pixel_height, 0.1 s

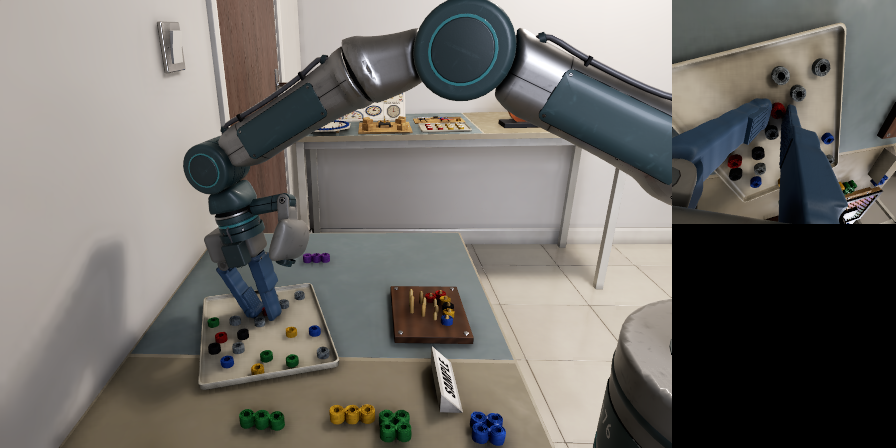R -119 417 664, 24 97 -8, 92 -26 -29, 17. Base. Camera 432, -1 38 93, 100 3 0

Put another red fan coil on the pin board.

R269307018500500500495 B500500500
